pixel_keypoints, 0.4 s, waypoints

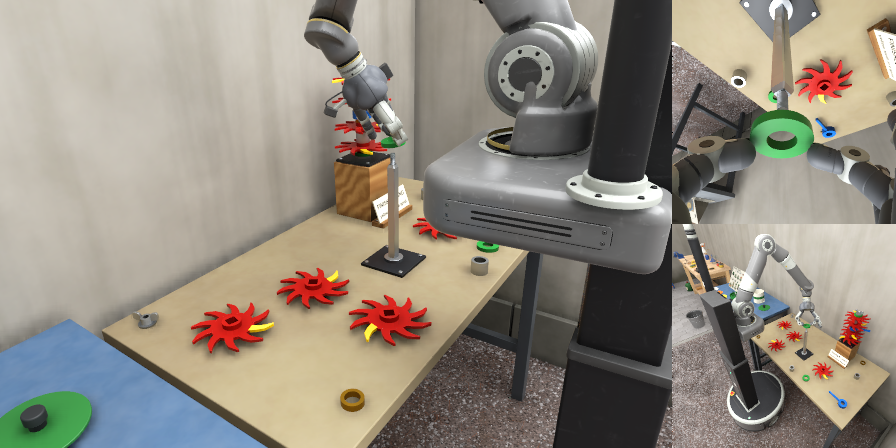R 133 -198 1119, 53 70 47, -22 -42 88, 42, tips 0 -36 159, 30 100 175, 0 30 161, -30 95 176. Base. Camera 601, -6 -91 -41

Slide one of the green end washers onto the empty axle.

R537302504561376510554367498t500514493i500500500m500480491r500500500
